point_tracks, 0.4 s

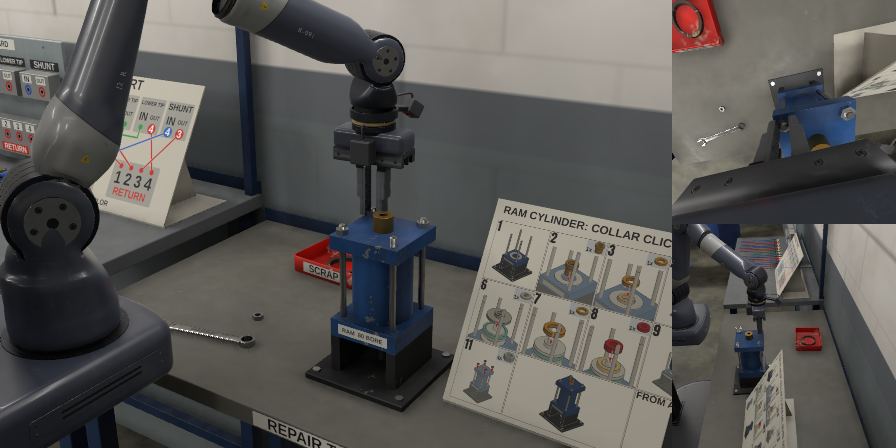R 56 -25 1223, 1 93 36, 87 17 -46, 16. Base. Camera 665, -2 -93 -36
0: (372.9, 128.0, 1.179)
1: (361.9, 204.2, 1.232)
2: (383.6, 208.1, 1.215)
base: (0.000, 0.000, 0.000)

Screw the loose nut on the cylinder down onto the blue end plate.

0: (373.3, 127.4, 1.180)
1: (361.7, 201.1, 1.242)
2: (384.7, 210.1, 1.204)
